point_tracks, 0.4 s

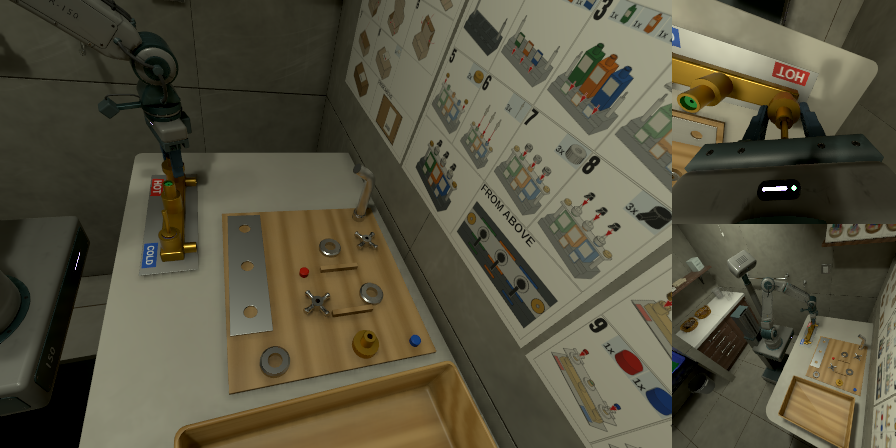R -358 -131 725, -19 68 70, -61 -64 46, 44. Base. Camera 1432, 19 -69 -70
0: (162.3, 113.5, 0.640)
1: (177.9, 172.0, 0.710)
2: (166.8, 155.6, 0.740)
base: (0.000, 0.000, 0.000)

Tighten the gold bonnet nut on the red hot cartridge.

0: (162.1, 112.3, 0.640)
1: (182.7, 172.6, 0.709)
2: (161.7, 152.9, 0.740)
